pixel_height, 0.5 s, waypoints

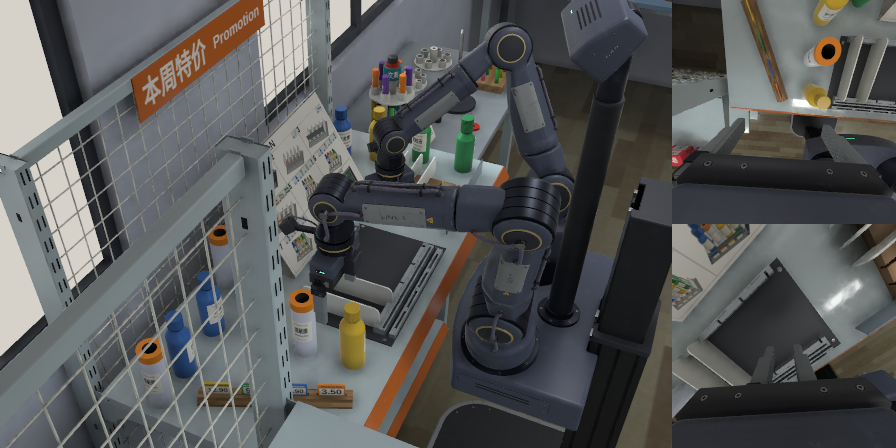R 103 1145 1425, 0 100 0, 88 0 48, 26. L -19 987 994, 0 100 0, 43 0 90, 110. Base. Camera 1278, -1 64 77, 100 2 0

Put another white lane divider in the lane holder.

R408180131500568500500 L335294291500500500500 B500500500
